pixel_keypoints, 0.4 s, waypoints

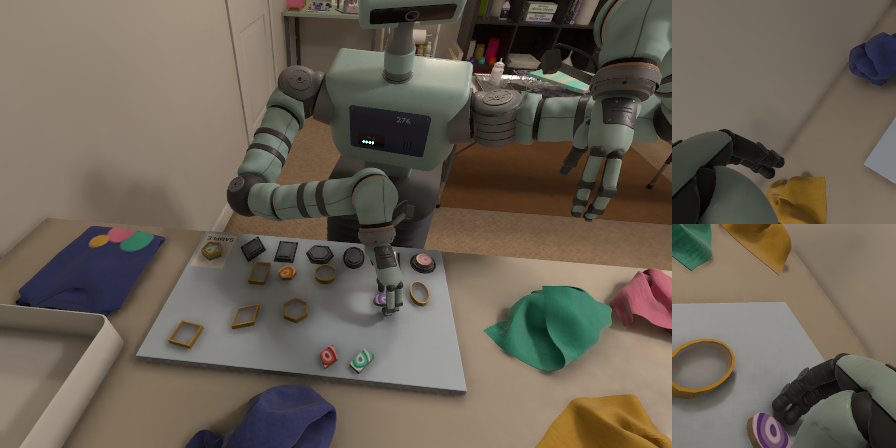R 94 140 651, -2 76 66, 22 64 -74, 36, tips 13 15 104, 18 64 105, 3 63 105. L 313 -47 451, -3 75 66, 28 -63 72, 81, tips 13 10 103, 18 -89 104, 3 -90 105. Base. Camera 560, 2 -75 -66

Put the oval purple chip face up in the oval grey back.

R556542500545595494552623507t500505500i500493500m500494500 L788310500 B500500500
